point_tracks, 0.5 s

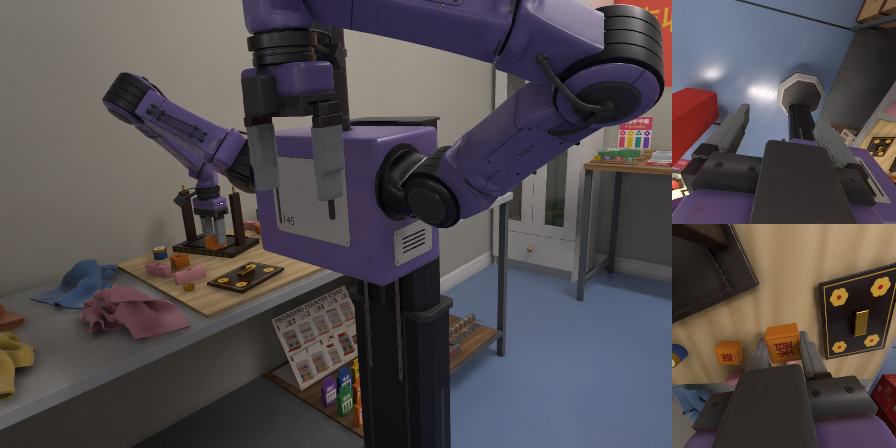R -351 42 1404, 8 96 28, 80 11 -59, 42. L -43 -45 528, 8 96 28, -71 -15 69, 94. Base. Camera 510, -8 -96 -28
0: (208.0, 197.3, 1.370)
1: (207.5, 236.1, 1.422)
2: (221.3, 238.7, 1.386)
10: (283.9, 67.0, 0.495)
11: (264.1, 177.7, 0.568)
12: (332.4, 186.8, 0.489)
base: (0.000, 0.000, 0.000)

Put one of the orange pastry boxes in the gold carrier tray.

0: (208.6, 197.0, 1.372)
1: (209.0, 236.1, 1.420)
2: (220.7, 238.3, 1.389)
10: (285.8, 66.2, 0.496)
11: (265.6, 176.7, 0.569)
12: (333.8, 185.6, 0.490)
base: (-0.105, 0.000, -0.003)
